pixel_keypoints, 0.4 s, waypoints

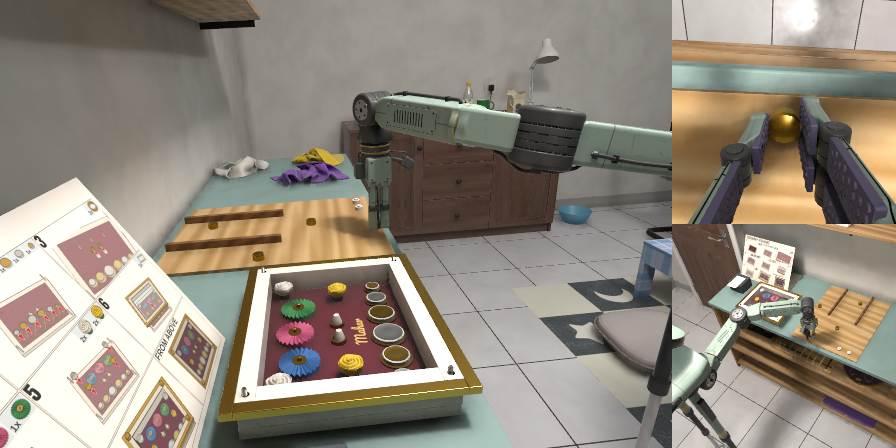R 94 -13 993, 6 94 34, 13 33 -93, 23. Base. Camera 383, -5 -94 -35

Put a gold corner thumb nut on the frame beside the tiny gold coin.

R539375446539455439541459459
